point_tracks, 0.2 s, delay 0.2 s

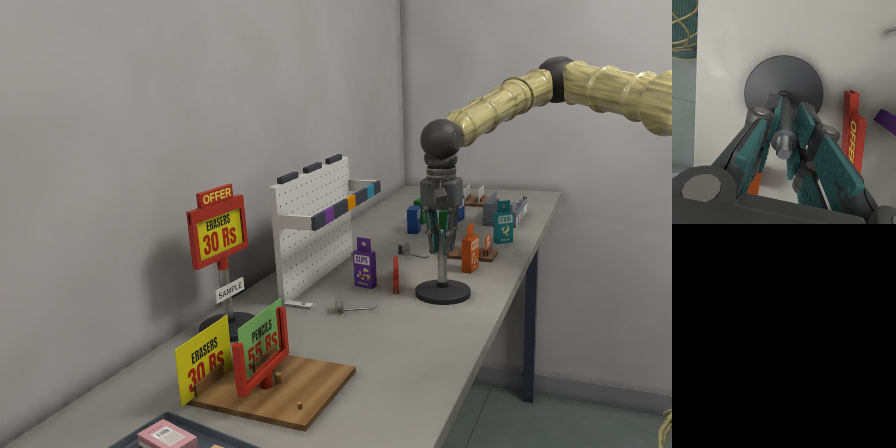R 234 44 1382, 6 96 26, -88 -8 46, 17. Base. Camera 539, -6 -96 -26
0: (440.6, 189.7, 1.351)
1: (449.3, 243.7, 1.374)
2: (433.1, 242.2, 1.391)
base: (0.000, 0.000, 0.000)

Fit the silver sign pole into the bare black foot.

0: (440.2, 190.8, 1.352)
1: (452.6, 245.1, 1.370)
2: (429.1, 242.8, 1.396)
